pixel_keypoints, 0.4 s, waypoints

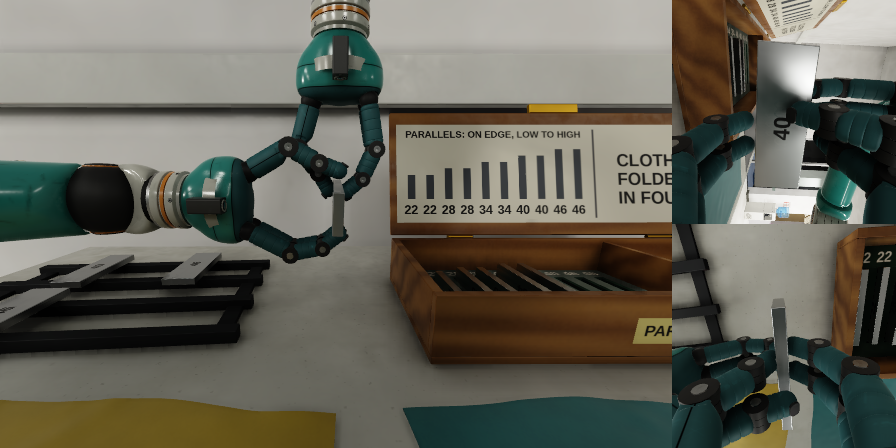R 3 -44 315, -1 98 21, 100 1 1, 3, tips 0 -12 145, 12 8 147, -12 9 147. L -4 -23 295, 100 1 2, 2 -98 -22, 48, tips 0 33 145, 12 -33 146, -12 -32 147. Base. Head 0 12. Camera 184, 0 -98 -21

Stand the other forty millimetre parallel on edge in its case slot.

R593285532576452527593452527t500531481i500476486m500475486 L282401563394427606372511594t500501500i500500500m500499500 B500500500 E501500
